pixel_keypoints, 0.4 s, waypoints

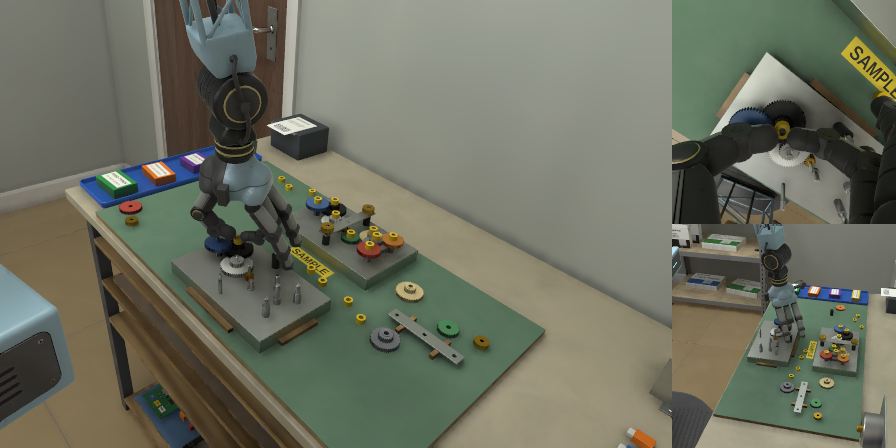R -171 26 892, -9 77 63, 98 18 -9, 8, tips 0 -18 157, 30 95 176, 0 13 159, -30 95 176. Camera 596, 10 -84 -54

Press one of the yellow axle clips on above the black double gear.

R400436499397517499408521499t500505497i500500500m500492497r500500500
